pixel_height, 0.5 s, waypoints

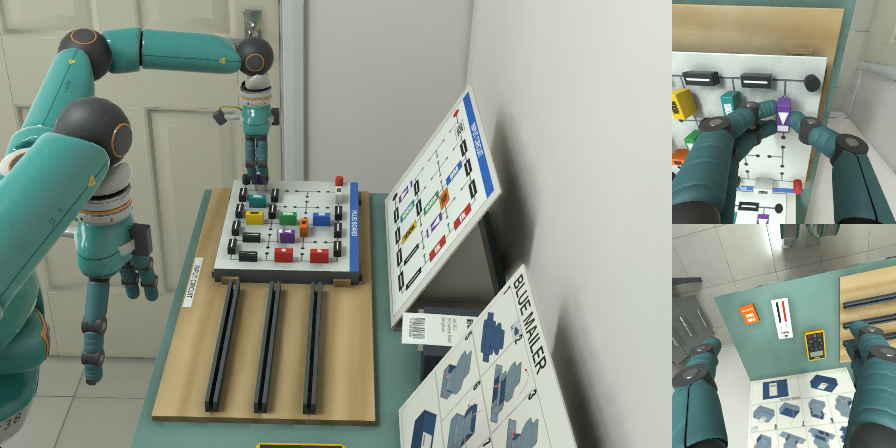R -229 626 809, 0 100 0, 16 0 99, 126, tips 0 -75 146, 12 74 147, -12 74 147. L -135 848 1589, 2 100 -4, 4 4 100, 8, tips 0 12 144, 12 -13 146, -12 -13 146. Base. Camera 931, 1 52 85, 100 -2 0

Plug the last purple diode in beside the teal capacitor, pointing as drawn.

R118325304 L260184054500500500492t500475486i500522490m500522489 B500500500
